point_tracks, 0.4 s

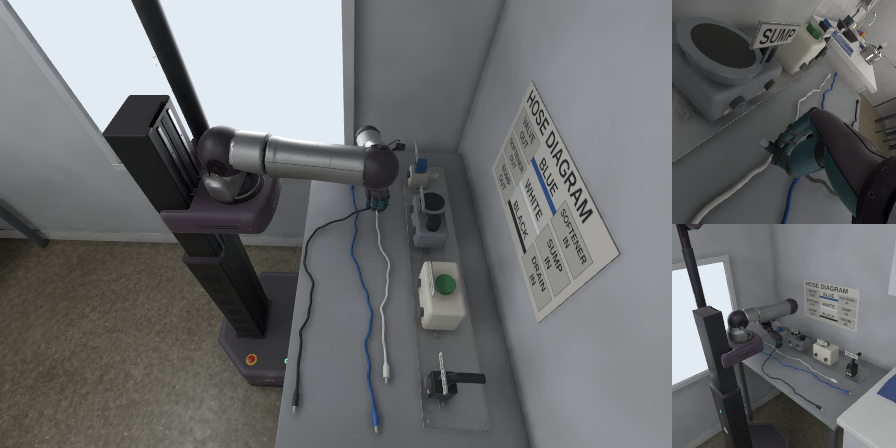R 153 -63 1183, 6 59 80, 22 78 -59, 9, tips 16 31 125, 22 56 127, 5 54 126, -12 49 122, -28 49 109. Base. Camera 975, -4 -60 -80
0: (381.3, 180.4, 1.087)
1: (378.3, 201.4, 1.192)
2: (380.9, 207.7, 1.175)
3: (0.016, 0.031, 0.125)
4: (0.022, 0.056, 0.127)
5: (0.005, 0.054, 0.126)
6: (-0.012, 0.049, 0.122)
7: (-0.028, 0.049, 0.109)
base: (0.000, 0.000, 0.000)

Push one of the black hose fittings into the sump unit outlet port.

0: (383.2, 203.8, 1.035)
1: (380.9, 224.9, 1.137)
2: (381.3, 229.8, 1.125)
3: (0.020, 0.074, 0.105)
4: (0.019, 0.030, 0.115)
5: (0.004, 0.043, 0.120)
6: (-0.011, 0.043, 0.120)
